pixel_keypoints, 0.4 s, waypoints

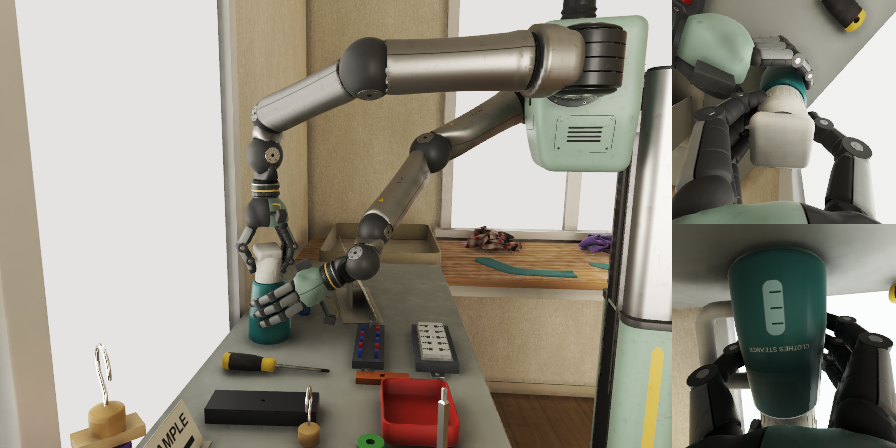R -151 179 1095, -88 42 19, -13 17 -98, 72, tips 0 -47 145, 23 47 146, 0 43 147, -23 36 146. L -147 86 1079, 0 99 17, -91 7 -40, 51, tips 0 32 145, 23 -28 146, 0 -36 146, -23 -26 146. Base. Camera 436, 0 -99 -17

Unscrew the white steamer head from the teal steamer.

R478587500435612494425630507t500542489i500470496m500472495r500481496 L430475499426563487436554510t500461482i500521494m500524494r500520493 B500500500
